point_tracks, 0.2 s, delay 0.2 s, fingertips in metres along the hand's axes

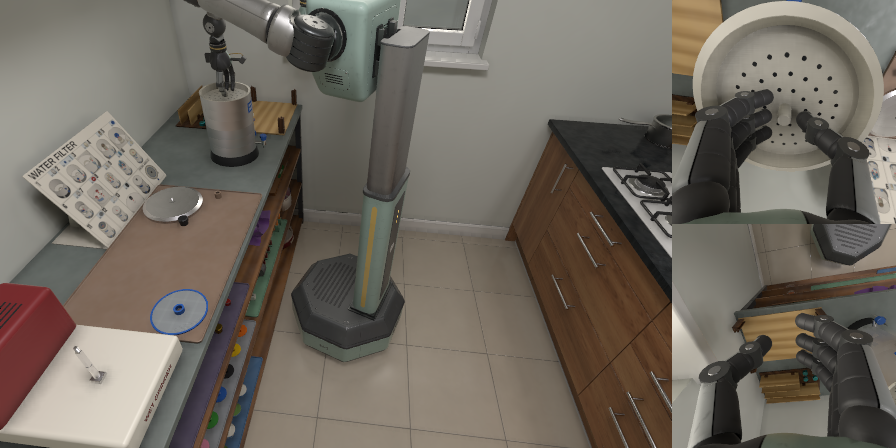R -123 -785 1655, -3 75 66, -17 65 -74, 25, tips 0 -23 145, 23 21 147, 0 21 146, -23 20 146. L -433 -527 1483, -5 71 71, -6 70 -71, 26, tips 0 23 145, 23 -20 146, 0 -21 147, -23 -20 146. Base. Camera 1723, 3 -75 -66
0: (306.2, 11.9, 1.576)
1: (307.8, 41.1, 1.672)
2: (305.5, 44.2, 1.638)
3 thumb: (0.000, -0.023, 0.145)
4 index: (0.023, 0.021, 0.147)
5 middle: (0.000, 0.021, 0.146)
6 ring: (-0.023, 0.020, 0.146)
10: (218.8, 56.5, 1.398)
11: (222.4, 90.5, 1.466)
12: (225.5, 85.1, 1.499)
13 thumb: (0.000, 0.023, 0.145)
14 index: (0.023, -0.020, 0.146)
15 middle: (0.000, -0.021, 0.147)
16 ring: (-0.023, -0.020, 0.146)
base: (0.000, 0.000, 0.000)

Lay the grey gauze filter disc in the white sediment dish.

0: (306.3, 11.8, 1.575)
1: (307.9, 41.1, 1.672)
2: (305.6, 44.2, 1.638)
3 thumb: (0.000, -0.022, 0.145)
6 ring: (-0.023, 0.021, 0.146)
10: (216.8, 44.4, 1.369)
11: (220.5, 79.6, 1.438)
12: (223.8, 74.4, 1.470)
14 index: (0.023, -0.020, 0.147)
15 middle: (0.000, -0.022, 0.146)
